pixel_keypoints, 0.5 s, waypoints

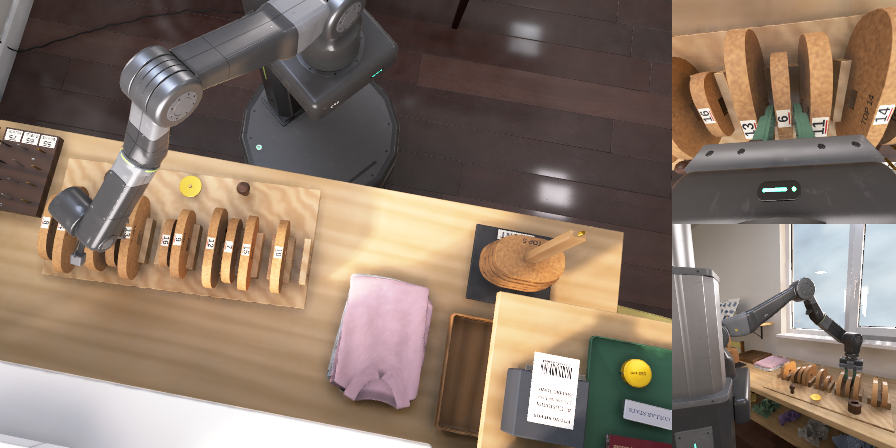R -519 21 1413, 0 21 98, -99 -13 3, 26. Base. Camera 1478, 1 -21 -98

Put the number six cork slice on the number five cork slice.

R260495499283513499275511498 B500500500
